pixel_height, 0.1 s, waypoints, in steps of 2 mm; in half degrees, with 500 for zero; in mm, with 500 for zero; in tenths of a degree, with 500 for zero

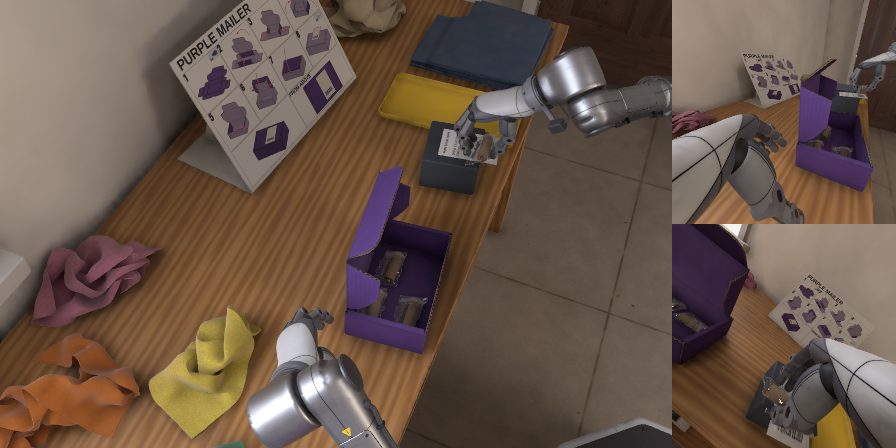R 265 935 957, -9 100 3, -95 -9 31, 29, tips 15 27 134, 25 72 135, 7 71 134, -11 68 132. L -5 969 551, 48 81 33, 43 11 -90, 89, tips 10 2 134, 25 -103 135, 6 -104 135, -12 -104 131. Base. Camera 1832, -1 77 64, 100 1 0

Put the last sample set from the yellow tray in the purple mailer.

R468176453500500499486t497513497i499493498m500497499r500498499 L336349431500499500499t500499500i500500500m500500500r500500500 B501500500
